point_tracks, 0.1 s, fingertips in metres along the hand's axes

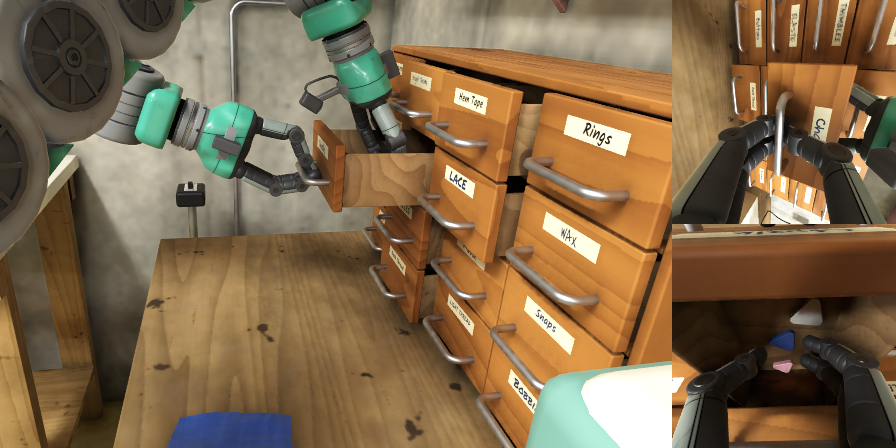R 77 -87 683, 38 81 44, -24 -38 90, 37, tips 0 -27 145, 12 28 147, -12 25 147. L -33 -70 670, 89 31 35, 41 -87 -27, 0, tips 0 0 141, 12 -1 144, -12 -1 144. Camera 404, 5 -92 -38
0: (360.0, 74.2, 0.630)
1: (399.7, 164.0, 0.658)
2: (385.3, 152.8, 0.709)
3 thumb: (0.000, -0.027, 0.145)
4 index: (0.012, 0.028, 0.147)
5 middle: (-0.012, 0.025, 0.147)
10: (222.2, 136.6, 0.629)
11: (312.8, 163.2, 0.668)
12: (306.8, 176.9, 0.673)
13 thumb: (0.000, 0.000, 0.141)
14 index: (0.012, -0.001, 0.144)
15 middle: (-0.012, -0.001, 0.144)

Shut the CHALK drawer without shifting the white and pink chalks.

0: (350.6, 61.3, 0.616)
1: (391.6, 152.1, 0.652)
2: (376.6, 139.7, 0.700)
4 index: (0.012, 0.026, 0.147)
5 middle: (-0.012, 0.027, 0.147)
10: (221.3, 135.9, 0.628)
11: (311.9, 162.5, 0.668)
12: (305.9, 176.2, 0.673)
13 thumb: (0.000, -0.021, 0.127)
14 index: (0.012, 0.016, 0.133)
15 middle: (-0.012, 0.016, 0.133)
